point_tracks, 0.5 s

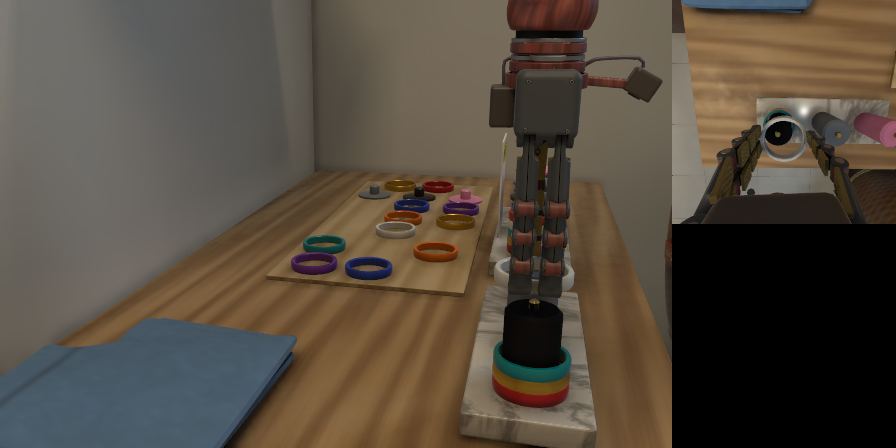R 186 35 658, 1 96 28, 21 -27 94, 71. Base. Camera 372, -1 -96 -27
0: (541.0, 133.2, 0.624)
1: (534.9, 276.3, 0.615)
2: (529.5, 245.0, 0.700)
base: (0.000, 0.000, 0.000)

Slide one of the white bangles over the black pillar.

0: (544.2, 139.2, 0.615)
1: (535.3, 282.5, 0.609)
2: (535.9, 254.3, 0.685)
